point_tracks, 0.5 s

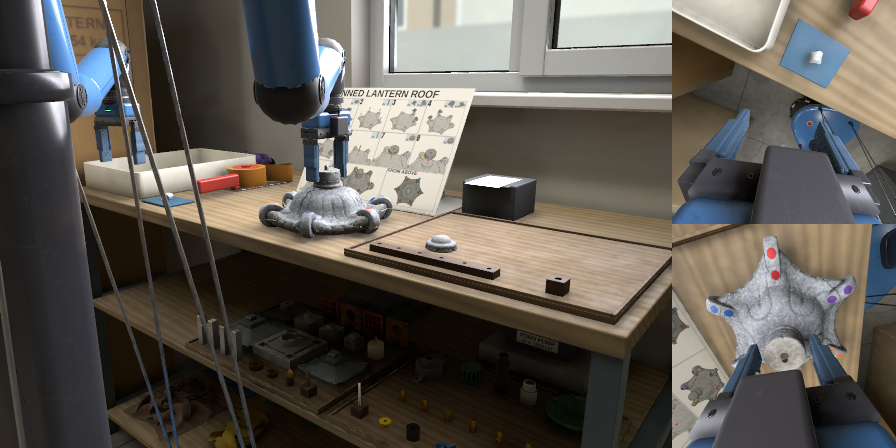R -19 -103 1140, 1 97 25, -69 19 -70, 70. L -489 -152 1289, 1 97 25, 90 10 -43, 94. Base. Camera 296, -1 -97 -25
0: (325.0, 111.8, 1.109)
1: (340.9, 169.4, 1.171)
2: (309.8, 175.1, 1.108)
10: (115.5, 103.0, 1.258)
11: (140.0, 157.9, 1.264)
12: (103.3, 155.3, 1.313)
base: (0.000, 0.000, 0.000)

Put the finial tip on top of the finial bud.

0: (328.3, 94.3, 1.093)
1: (344.3, 153.6, 1.154)
2: (313.0, 158.5, 1.092)
10: (115.4, 102.9, 1.258)
11: (139.9, 157.8, 1.264)
12: (103.3, 155.2, 1.313)
